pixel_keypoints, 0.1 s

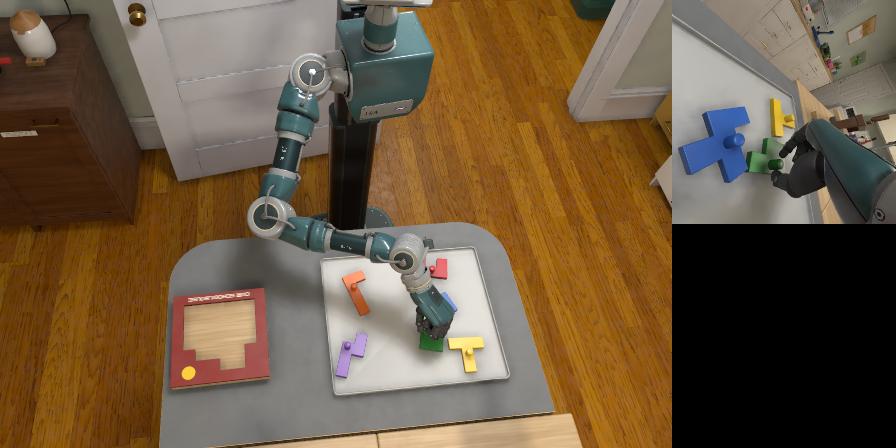R 219 254 1296, -16 78 60, 85 42 -31, 10, tips 15 28 125, 16 64 126, 6 44 74, -10 40 66, -22 39 59. Base. Camera 1260, 3 -53 -85

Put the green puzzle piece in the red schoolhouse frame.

R605606502586656501596663502t500505500i500494500m500500500r500500500l500500500 B500500500
